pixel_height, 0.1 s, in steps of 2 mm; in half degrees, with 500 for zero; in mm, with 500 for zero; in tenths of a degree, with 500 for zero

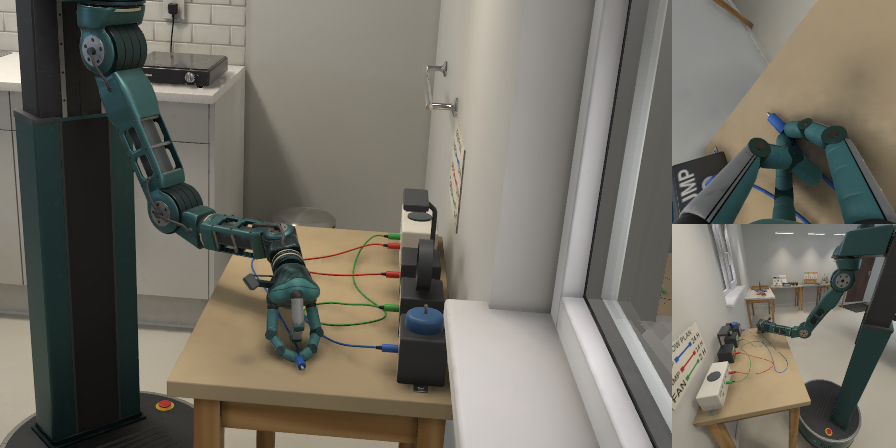R -29 713 1353, 15 74 -65, -16 67 73, 16, tips 0 29 106, 9 5 149, -9 5 149. Base. Camera 1487, 2 33 94, 100 -5 0

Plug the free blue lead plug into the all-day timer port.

R298352389500499500485t500500500i489494493m511494493 B500500500
